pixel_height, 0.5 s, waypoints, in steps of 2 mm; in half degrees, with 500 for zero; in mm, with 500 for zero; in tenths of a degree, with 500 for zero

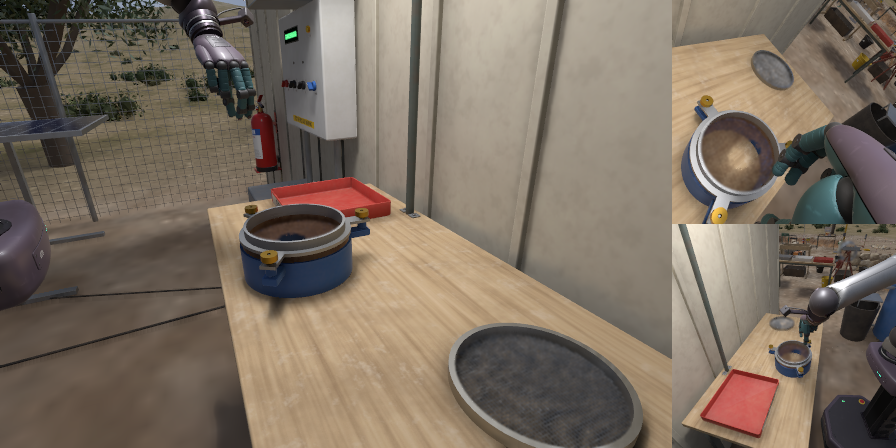R -190 70 746, 0 100 0, 63 0 -78, 35, tips 14 22 124, 24 72 125, 6 72 125, -10 40 66, -22 40 59. Base. Camera 1162, -2 39 92, 100 4 0

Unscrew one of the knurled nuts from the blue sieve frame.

R244163494500500500499t500500500i500500500m500500500r500500500l501500499 B500500500
